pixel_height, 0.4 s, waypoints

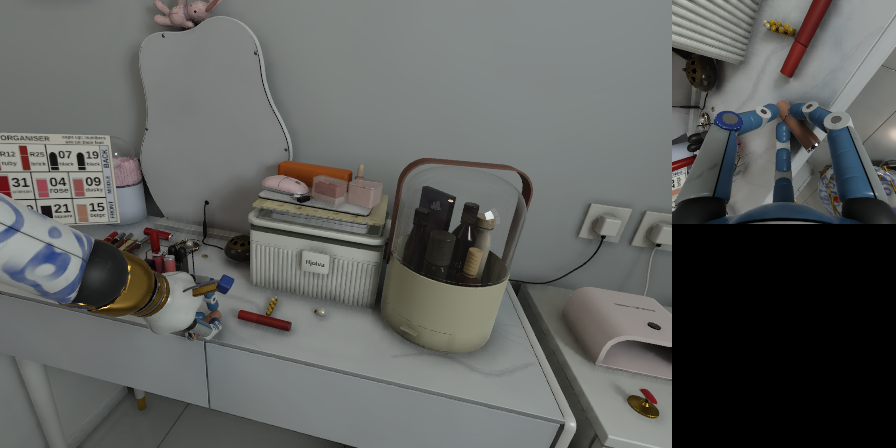R -187 395 490, 24 71 67, -23 71 -67, 16, tips 0 -15 146, 14 8 147, -15 7 147. Base. Camera 419, 3 39 92, 100 -9 0

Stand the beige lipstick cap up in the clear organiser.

R204317022500500500504t500494500i498508499m502509499 B500500500
